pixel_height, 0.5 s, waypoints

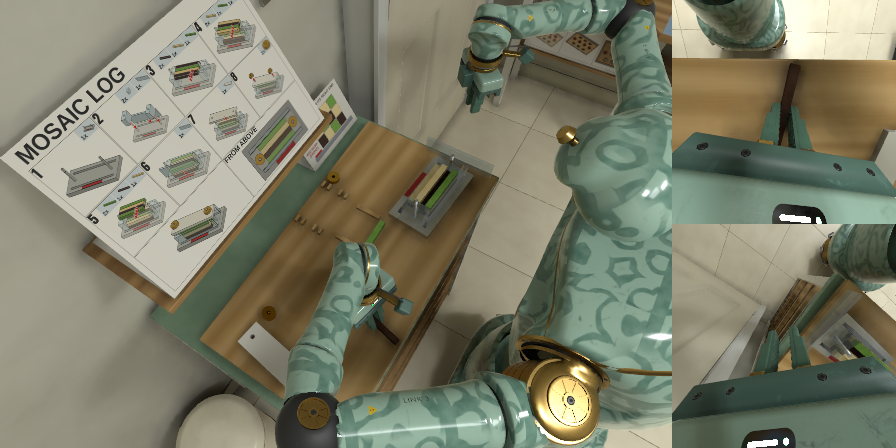R 253 829 766, 1 100 1, 23 1 -97, 16. L 10 933 295, 15 98 -15, -72 0 -70, 12. Base. Camera 972, -6 87 49, 100 7 0

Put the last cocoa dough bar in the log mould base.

R472103142 L377304071501489502499 B500500500
